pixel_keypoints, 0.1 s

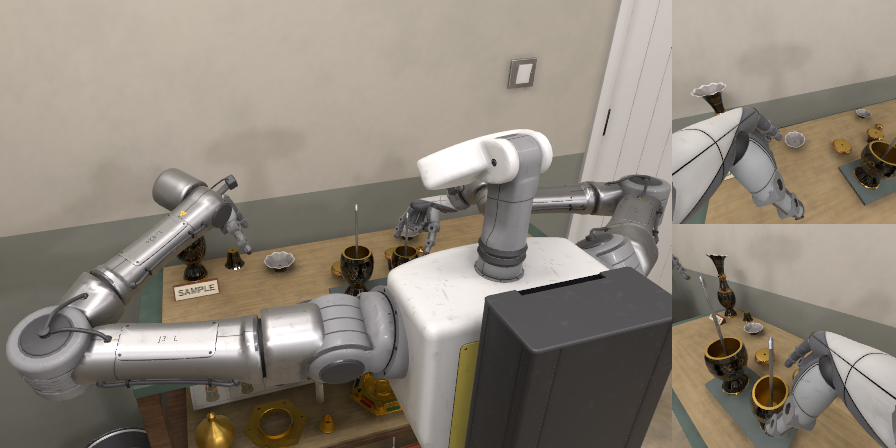R 190 42 1271, -38 91 17, -58 -38 72, 56, tips 11 1 134, 16 100 136, 6 47 80, -10 43 71. L -200 23 1128, 51 68 53, 27 45 -85, 66, tips 10 5 134, 16 -107 135, 7 -47 80, -11 -43 71. Base. Camera 1593, -3 -88 -48

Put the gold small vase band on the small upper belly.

R598437507587510510569494506t501502500i500497500m500500500r500500500 L376457500412528499408501500t500500500i500499500m500500500r500500500
